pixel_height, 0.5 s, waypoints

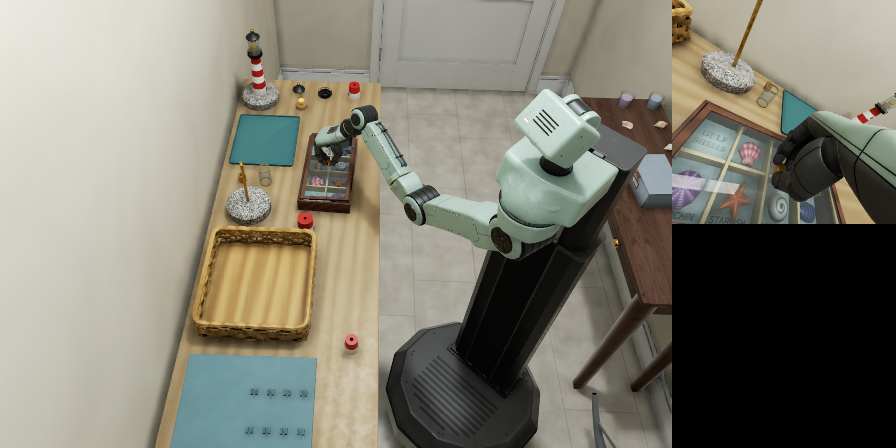R -29 1434 1414, 3 100 5, -92 1 39, 7, tips 20 42 148, 31 69 149, 8 67 150, -13 52 67. Base. Camera 1522, 0 79 62, 100 0 0

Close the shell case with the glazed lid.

R328160084500500500493t500512496i499495498m500493497r500500500 B500500500
